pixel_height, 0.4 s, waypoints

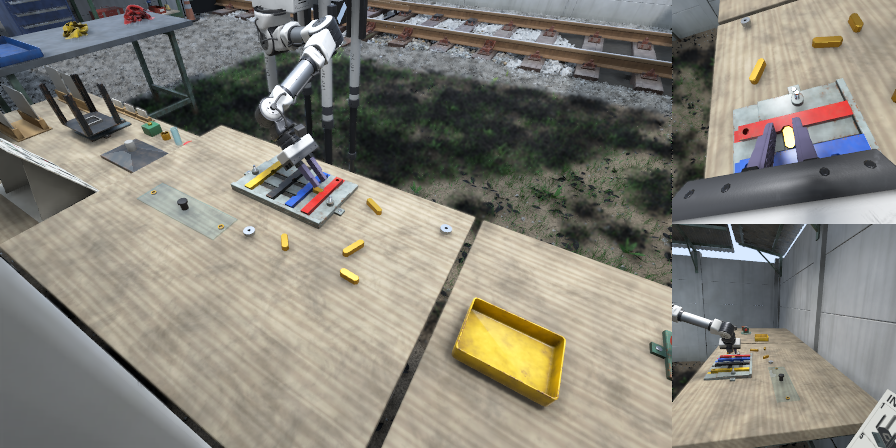R -49 554 752, 59 71 -39, -56 0 -83, 24. Base. Camera 615, 0 70 72, 100 0 0

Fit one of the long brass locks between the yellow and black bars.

R344177082501528501517 B500500500
